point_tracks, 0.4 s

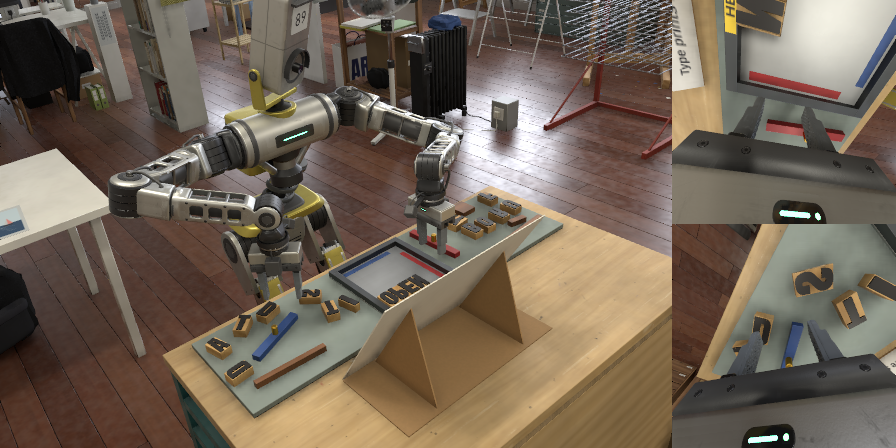R -120 155 1393, 10 86 50, 99 -4 -12, 64. L 233 49 1502, 10 86 50, -60 -35 72, 53. Base. Camera 904, -10 -86 -51
0: (273.6, 246.9, 1.332)
1: (263.4, 292.3, 1.398)
2: (299.9, 291.2, 1.387)
10: (429.8, 199.8, 1.442)
11: (420.7, 237.6, 1.528)
12: (442.0, 248.8, 1.476)
base: (0.000, 0.000, 0.000)

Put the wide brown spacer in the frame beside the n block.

0: (273.7, 246.8, 1.332)
1: (263.5, 292.1, 1.398)
2: (300.0, 291.1, 1.387)
10: (446.1, 175.3, 1.539)
11: (436.2, 211.9, 1.627)
12: (456.9, 221.7, 1.575)
